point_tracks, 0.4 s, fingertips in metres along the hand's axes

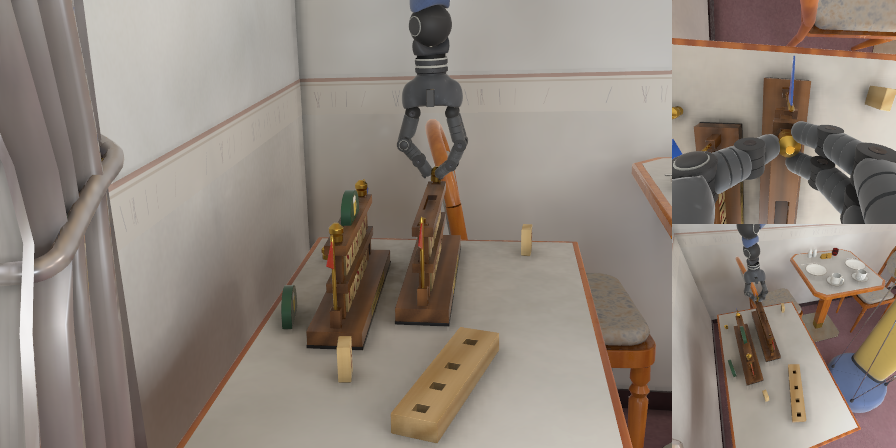R 186 -107 1547, 6 96 28, 98 0 -20, 6, tips 0 -15 174, 15 16 177, -15 13 176. Base. Camera 541, -5 -95 -29
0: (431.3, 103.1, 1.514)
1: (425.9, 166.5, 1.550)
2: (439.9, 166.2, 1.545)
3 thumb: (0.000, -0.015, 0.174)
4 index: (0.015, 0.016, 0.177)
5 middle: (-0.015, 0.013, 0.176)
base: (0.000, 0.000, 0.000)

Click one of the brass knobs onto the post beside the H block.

0: (432.4, 104.5, 1.515)
1: (428.5, 167.8, 1.550)
2: (439.1, 167.7, 1.546)
3 thumb: (0.000, 0.018, 0.155)
4 index: (0.015, -0.014, 0.161)
5 middle: (-0.015, -0.011, 0.164)
